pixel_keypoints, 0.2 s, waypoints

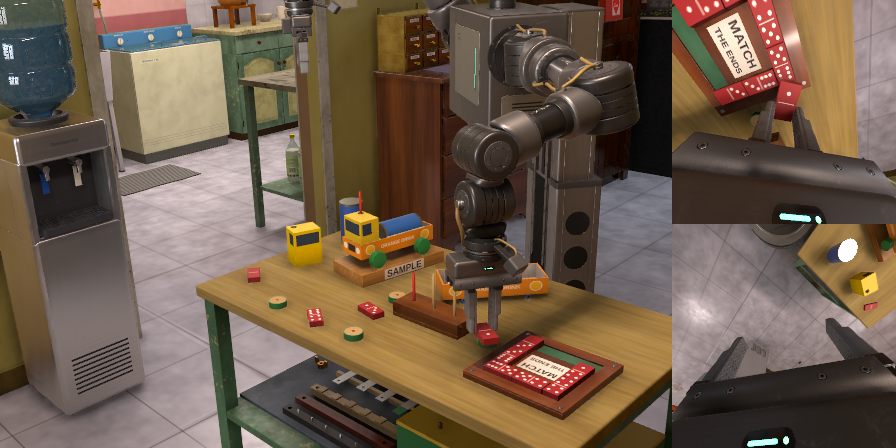R -81 -390 1898, 5 94 34, 10 33 -94, 110. L 237 161 1255, 5 94 34, -98 11 -16, 25. Base. Camera 666, -5 -94 -34

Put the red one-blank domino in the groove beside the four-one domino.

R463186500 L675547491668652492679648491
